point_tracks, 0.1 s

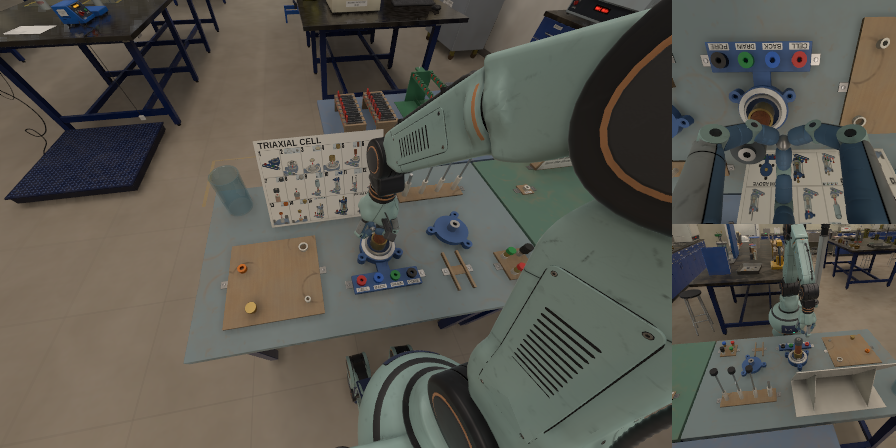R 99 20 617, -1 57 82, -93 -30 20, 11, tips 0 -14 131, 12 7 131, -11 6 131. Base. Camera 683, 0 -57 -82
0: (378.4, 202.0, 0.519)
1: (376.5, 232.1, 0.614)
2: (365.6, 228.6, 0.620)
3: (0.000, -0.014, 0.131)
4: (0.012, 0.007, 0.131)
5: (-0.011, 0.006, 0.131)
base: (0.000, 0.000, 0.000)

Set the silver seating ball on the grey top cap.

0: (389.7, 188.6, 0.523)
1: (384.5, 220.0, 0.619)
2: (377.4, 217.9, 0.623)
3: (0.000, -0.010, 0.129)
4: (0.005, 0.002, 0.127)
5: (-0.004, 0.003, 0.127)
